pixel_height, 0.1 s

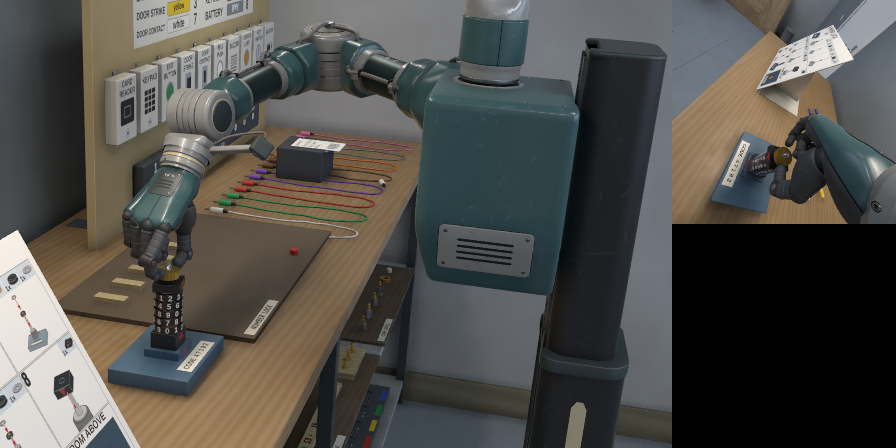R -191 472 1135, -2 100 -1, -36 -1 -93, 18, tips 17 24 107, 17 70 107, 6 44 73, -10 39 64, -21 39 59. Base. Camera 605, 2 32 95, 100 -6 0

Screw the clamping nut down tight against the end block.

R166275133500459501499t500500500i500500500m500500500r500501501l501500500 B500500500
